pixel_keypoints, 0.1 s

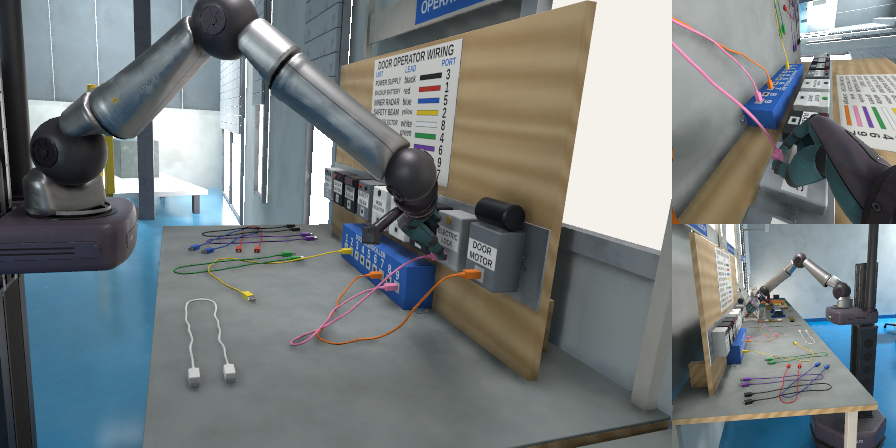R 187 51 898, 63 66 41, -36 -21 91, 3, tips 18 35 124, 16 62 126, 7 45 62, -10 43 56, -22 42 51. Base. Camera 392, 6 -98 -21

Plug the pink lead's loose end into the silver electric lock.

R562474499604543496595536501t500495500i499504500m500500500r500500499l500500500 B500500500
